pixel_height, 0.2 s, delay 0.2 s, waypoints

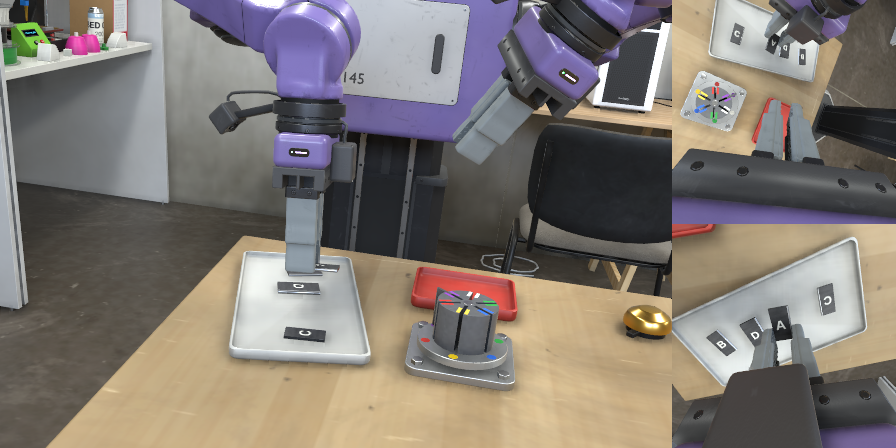R -8 274 713, 4 99 -13, -14 -12 -98, 19. L 141 143 704, -49 84 25, -5 -31 95, 10. Camera 331, 3 32 95, 100 -9 0

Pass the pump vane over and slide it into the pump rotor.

R344233083454536473495 L467152181518478501501
